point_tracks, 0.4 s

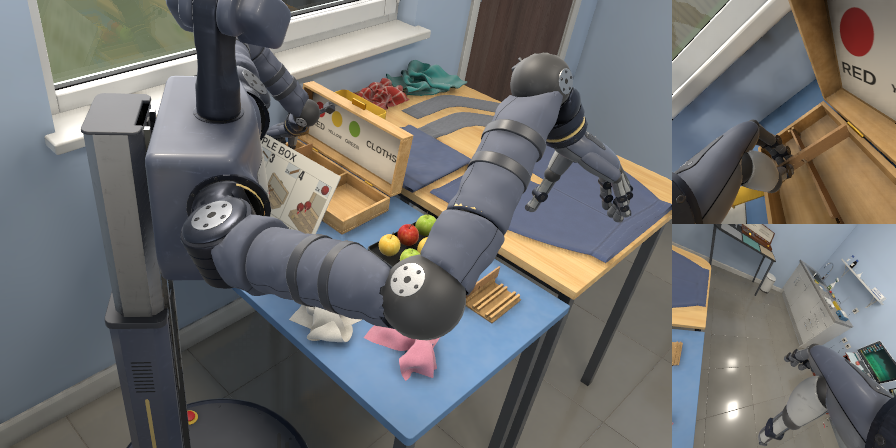R 343 -28 952, -7 80 60, 99 0 11, 96, tips 15 -12 123, 21 106 124, 4 106 125, -13 107 122, -28 104 102. L -150 -200 1905, -7 77 63, 67 51 -54, 0, tips 15 -39 123, 23 -53 125, 6 -53 124, -10 -43 55, -22 -42 51. Base. Camera 1061, 7 -80 -60
0: (596.4, 131.0, 0.880)
1: (532.5, 203.4, 0.945)
2: (608.6, 204.0, 0.958)
3: (0.015, -0.012, 0.123)
4: (0.021, 0.106, 0.124)
5: (0.004, 0.106, 0.125)
6: (-0.013, 0.107, 0.122)
7: (-0.028, 0.104, 0.102)
10: (284.3, 118.4, 1.829)
11: (285.6, 155.9, 1.900)
12: (281.3, 152.8, 1.911)
13: (0.015, -0.039, 0.123)
14: (0.023, -0.053, 0.125)
15: (0.006, -0.053, 0.124)
16: (-0.010, -0.043, 0.055)
17: (-0.022, -0.042, 0.051)
base: (0.000, 0.000, 0.000)

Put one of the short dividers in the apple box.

0: (596.4, 131.0, 0.880)
1: (532.5, 203.5, 0.945)
2: (608.6, 204.0, 0.958)
10: (284.3, 119.4, 1.831)
11: (285.6, 156.8, 1.902)
12: (281.3, 153.7, 1.913)
13: (0.017, -0.062, 0.113)
14: (0.020, -0.039, 0.119)
15: (0.005, -0.043, 0.118)
16: (-0.010, -0.044, 0.055)
